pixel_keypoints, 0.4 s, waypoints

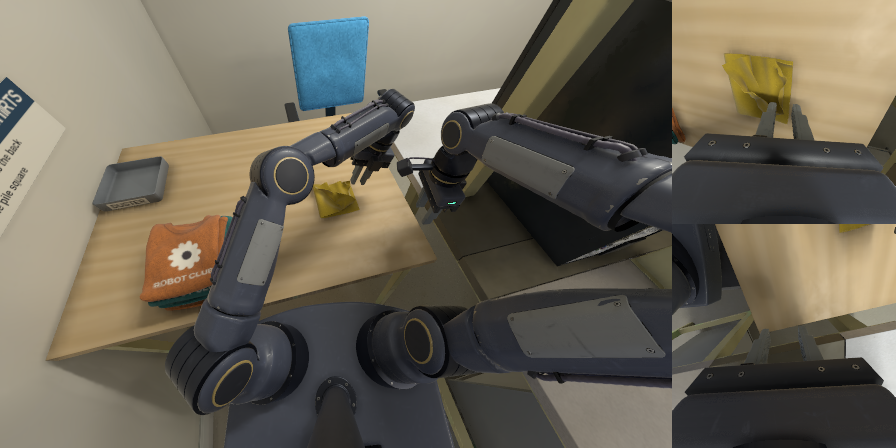R 215 -31 546, 0 53 85, -9 -84 53, 40. L 69 -135 686, -29 56 78, 93 -1 36, 22. Base. Head -5 58. Camera 585, 0 -53 -85

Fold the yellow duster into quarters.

R607428500590495500583465500 L533383494524432496512431498 B500500500
